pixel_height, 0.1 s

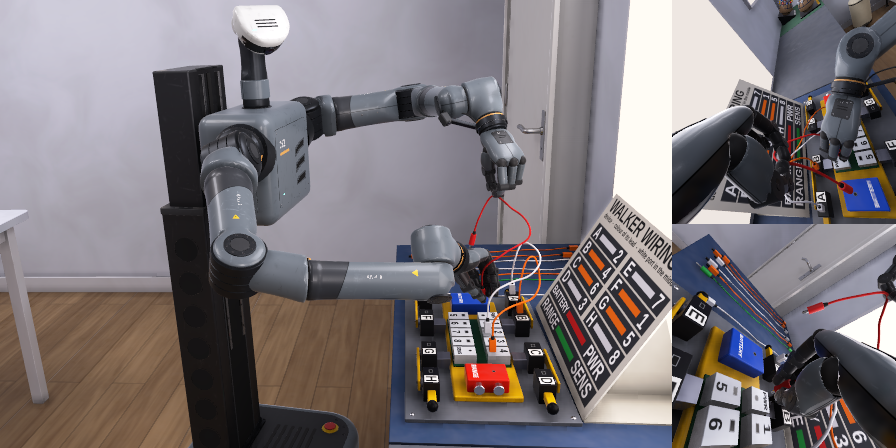R 269 530 1174, 42 90 11, 45 -32 84, 1, tips 13 39 123, 24 56 126, 6 55 125, -13 48 121. L 316 348 1246, 0 100 -1, -29 1 96, 0, tips 17 -39 108, 24 -50 109, 6 -45 63, -14 -42 56. Base. Camera 623, -1 30 95, 100 5 0

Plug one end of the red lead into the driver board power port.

R479299079500500500499t506521492i499483493m500492496r500500500 L497202261t502489493i499511492m500500500r500500500
